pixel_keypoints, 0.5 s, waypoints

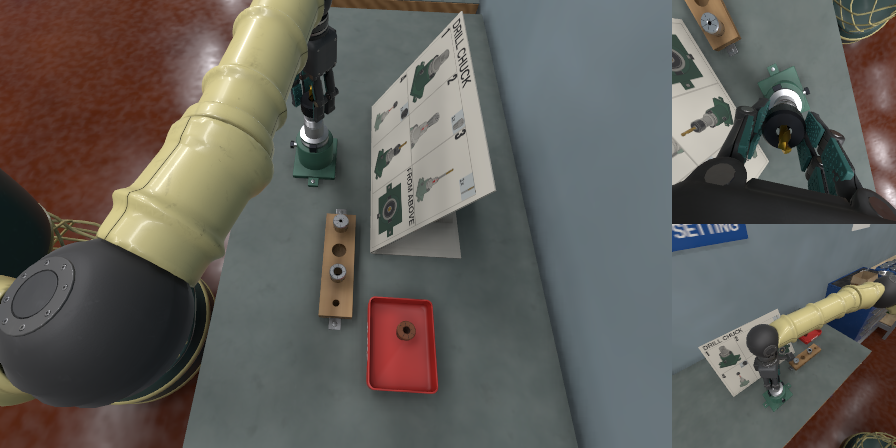R -45 -242 662, -1 45 89, -72 -62 31, 47. Camera 668, 1 -45 -89

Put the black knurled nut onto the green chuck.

R473239515488331516466310509
